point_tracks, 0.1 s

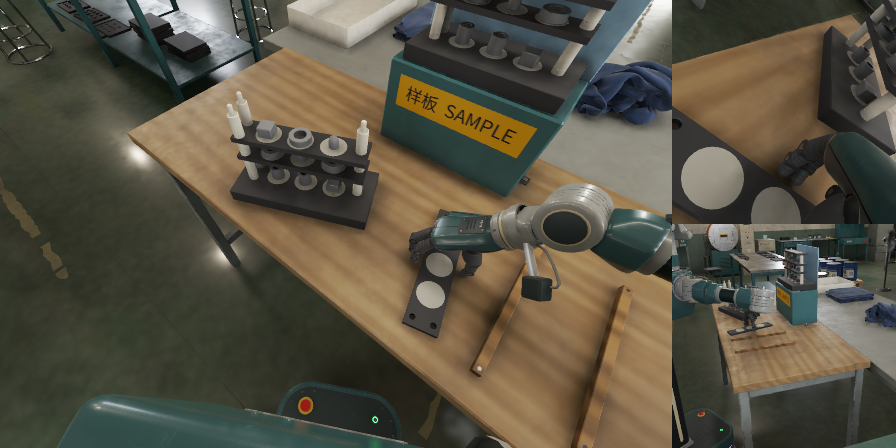R 194 73 536, 1 55 83, -90 -35 25, 75, tips 15 2 124, 24 92 126, 7 92 125, -10 40 66, -22 39 60. Base. Camera 503, 0 -55 -83
0: (461.6, 227.7, 0.436)
1: (464.5, 272.3, 0.525)
2: (414.2, 252.7, 0.548)
3: (0.015, 0.002, 0.124)
4: (0.024, 0.092, 0.126)
5: (0.007, 0.092, 0.125)
6: (-0.010, 0.040, 0.066)
7: (-0.022, 0.039, 0.060)
base: (0.000, 0.000, 0.000)

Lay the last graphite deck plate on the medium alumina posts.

0: (461.3, 227.9, 0.437)
1: (462.1, 271.7, 0.526)
2: (416.4, 254.0, 0.547)
3: (0.015, 0.007, 0.124)
4: (0.024, 0.089, 0.125)
5: (0.007, 0.087, 0.125)
7: (-0.021, 0.039, 0.059)
